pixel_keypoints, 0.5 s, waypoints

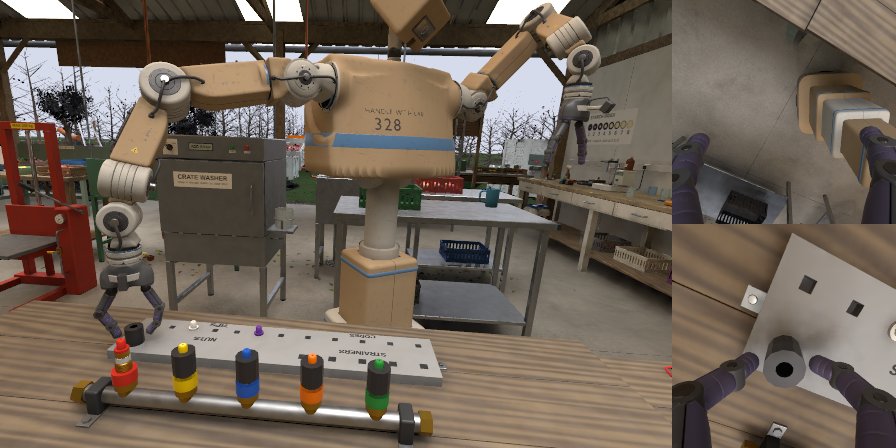R -417 217 698, -3 97 23, 95 -4 31, 43, tips 0 -30 146, 0 30 146. L 601 -170 888, -4 97 23, -90 7 -44, 126, tips 0 75 146, 0 -74 147. Base. Camera 1275, 4 -97 -23

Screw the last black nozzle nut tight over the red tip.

R292575500286658504311654497t500508500i500492500 L736330500709401500743402500 B500500500
